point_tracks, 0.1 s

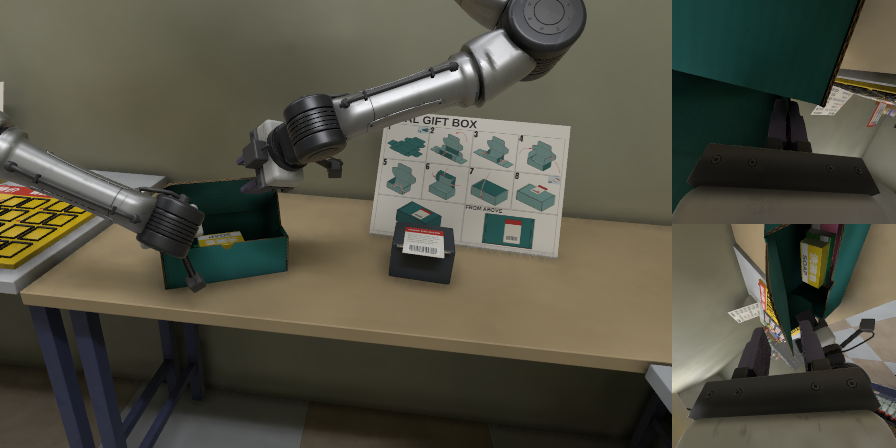R -138 -81 724, -63 27 72, 19 96 -20, 38. L -299 4 785, -38 0 93, -90 23 -37, 2. Base. Camera 457, 5 -91 -42
0: (292.2, 144.1, 0.638)
1: (248.6, 157.0, 0.730)
2: (253.8, 190.3, 0.719)
10: (169.1, 225.4, 0.674)
11: (160.5, 226.7, 0.781)
12: (173.5, 223.9, 0.789)
base: (0.000, 0.000, 0.000)

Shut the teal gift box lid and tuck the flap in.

0: (282.2, 153.8, 0.664)
1: (242.2, 168.6, 0.756)
2: (245.6, 192.1, 0.748)
10: (169.1, 225.5, 0.674)
11: (161.2, 226.6, 0.782)
12: (172.9, 224.1, 0.789)
